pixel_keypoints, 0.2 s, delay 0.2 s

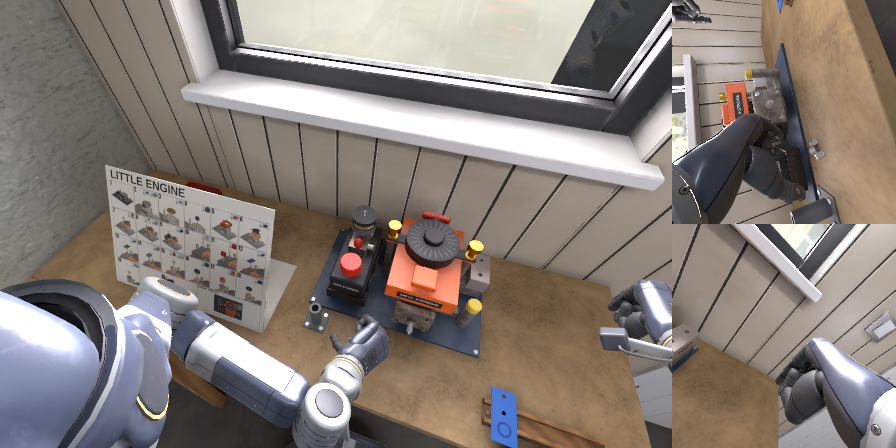R 490 147 532, 19 31 93, 39 -90 22, 0, tips 21 44 80, 17 48 125, 6 44 74, -10 40 66, -22 38 60. L 44 226 639, -23 -14 96, -96 22 -19, 55, tips 15 3 125, 15 -91 126, 6 -44 75, -10 -41 66, -22 -39 59. Base. Camera 689, 0 -65 -76

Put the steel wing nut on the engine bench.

R835617500t500500500i499501500m500500501r500500500l500500500 L539710512508665514531656506t500481500i500513500m500500500r500500500l500500500 B500500500
